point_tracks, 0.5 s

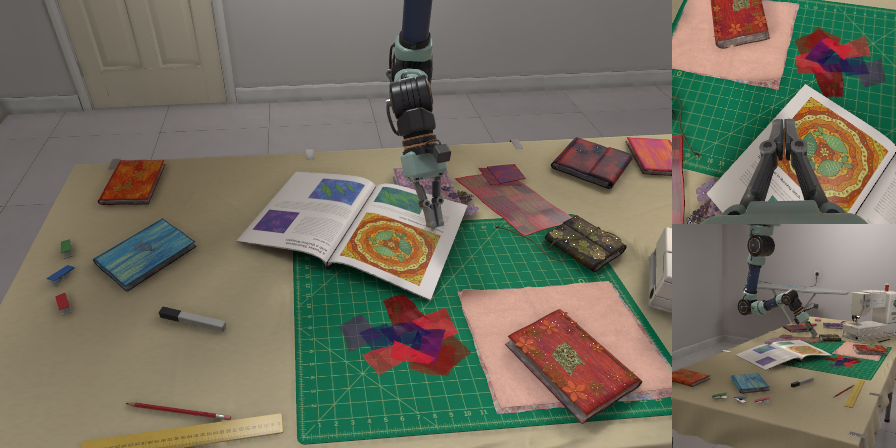R 187 -8 992, 20 98 9, -95 22 -23, 1. Camera 750, -1 -76 -65
0: (421.4, 156.3, 0.981)
1: (438.2, 217.4, 0.994)
2: (428.1, 219.8, 0.989)

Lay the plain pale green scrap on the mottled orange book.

0: (367.3, 147.6, 1.003)
1: (372.5, 210.0, 1.012)
2: (362.0, 210.0, 1.012)
